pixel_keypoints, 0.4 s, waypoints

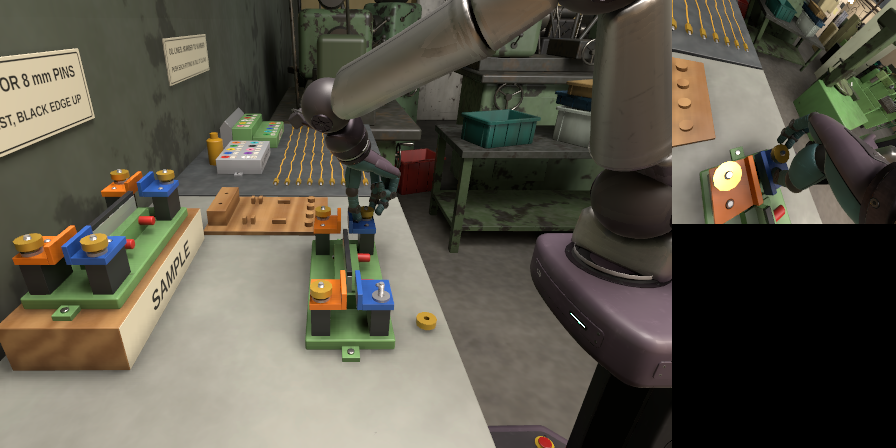R 56 -25 773, -1 90 44, 71 -31 64, 37, tips 13 21 124, 24 73 126, 6 73 126, -10 41 61, -22 40 56. Base. Camera 408, 1 -90 -44

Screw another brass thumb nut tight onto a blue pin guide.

R531368486520470487537458486t503500500i500499500m500499500r500500503l500500502 B500500500
